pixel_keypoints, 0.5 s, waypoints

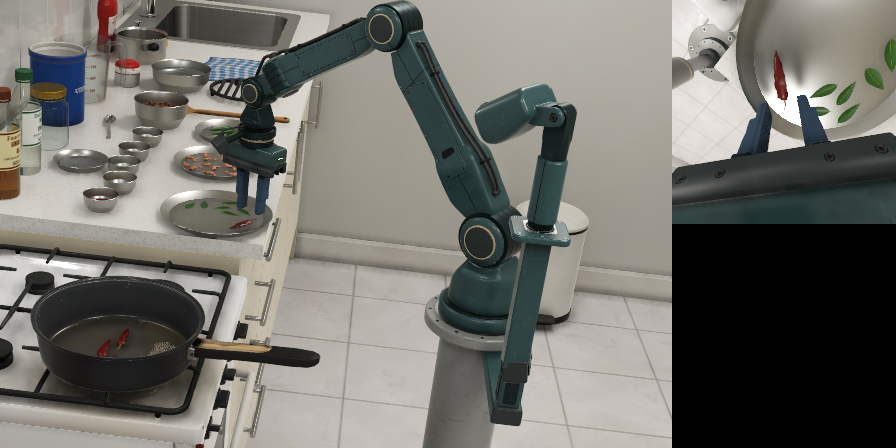R -157 -36 2074, -10 91 39, -83 -29 47, 31. Camera 840, 10 -91 -39

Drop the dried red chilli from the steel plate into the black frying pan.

R418395505423491505404480504
